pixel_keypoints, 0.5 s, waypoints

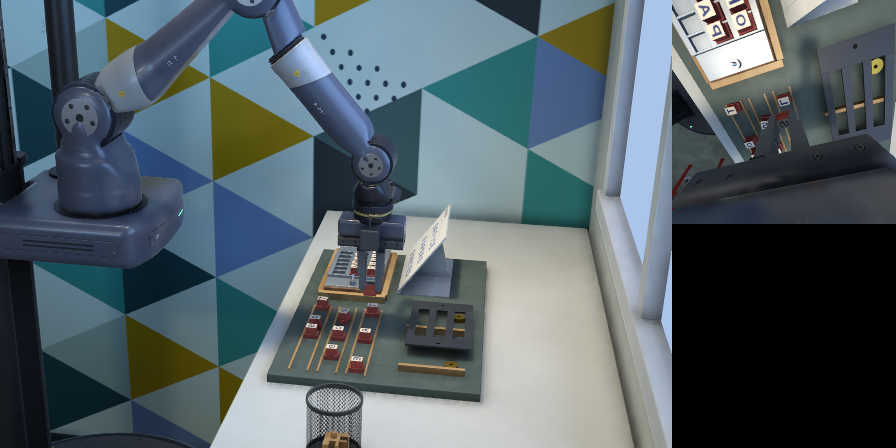R 60 101 1703, -1 93 36, 99 7 -14, 16. Base. Camera 785, 2 -93 -36

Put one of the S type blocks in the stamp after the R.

R530433586520522584537524585 B500500500
